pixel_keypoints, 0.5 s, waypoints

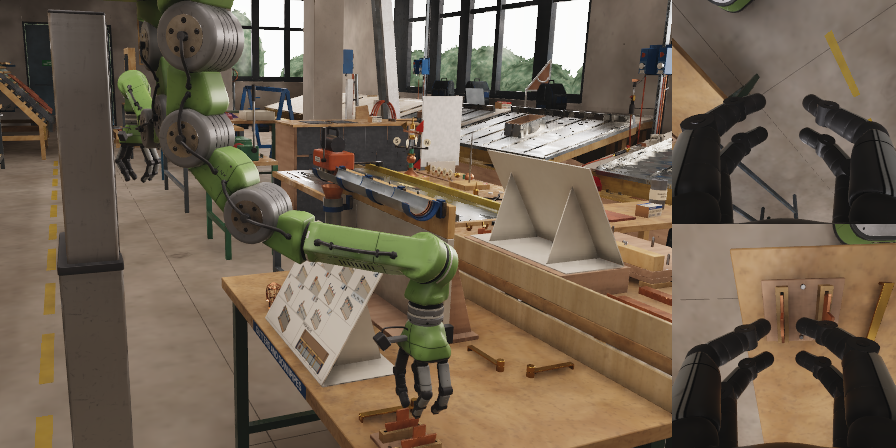R 144 305 1108, -2 98 21, -38 -21 90, 22, tips 18 -19 146, 18 19 147, -18 19 147, -18 -19 147. L -569 -138 1876, -2 98 22, -97 -7 22, 33, tips 19 24 146, 18 -25 147, -18 -24 147, -18 24 147. Base. Camera 647, 2 -97 -22

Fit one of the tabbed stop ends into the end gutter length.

R584719511588826508575805512t500500500i500500500m500500501r500500500 L301365500294427500313428499t500500500i500499500m500501499r500500500 B500500500
